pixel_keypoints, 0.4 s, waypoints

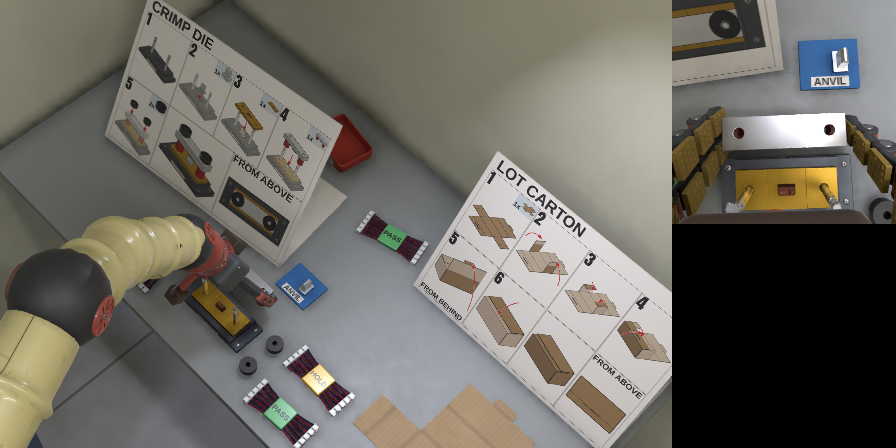R -149 88 1862, 24 23 94, 70 63 -33, 103. Base. Camera 2489, 6 -51 -86

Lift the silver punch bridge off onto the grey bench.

R391563514393551512437614514
